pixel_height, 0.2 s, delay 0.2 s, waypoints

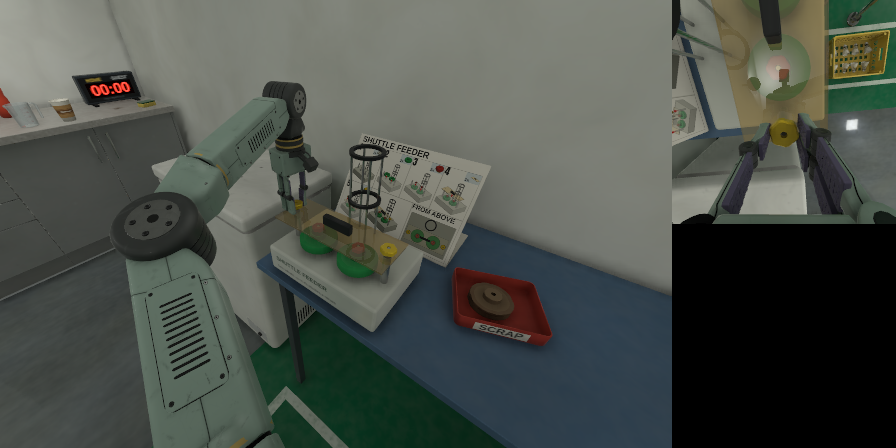R -105 370 598, 0 100 0, -71 0 -71, 33. Base. Camera 515, 0 59 80, 100 0 0

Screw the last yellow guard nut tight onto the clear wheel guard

R295201144500544500488 B500500500
